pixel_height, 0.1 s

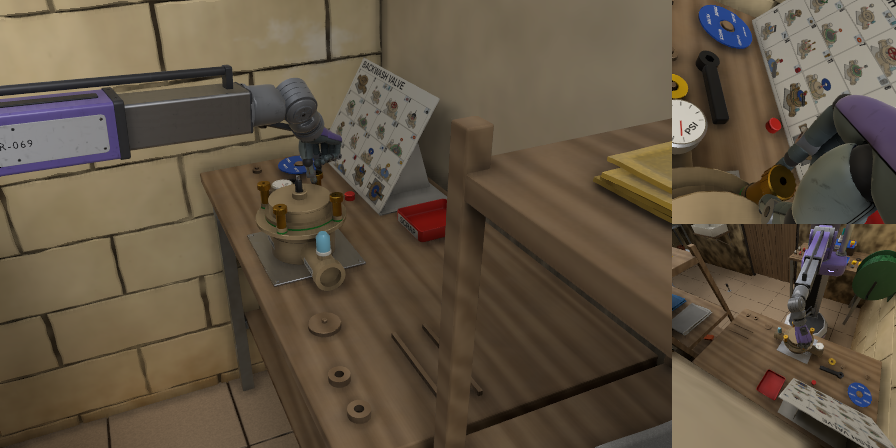R -65 549 1204, 0 100 0, 34 0 94, 5, tips 15 31 121, 15 66 123, 7 35 84, -9 31 76, -17 31 68. Base. Camera 694, -2 49 87, 100 4 0

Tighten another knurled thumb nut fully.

R315173146500500500495t506540477i509457479m500498496r500499496l502499496 B500500500
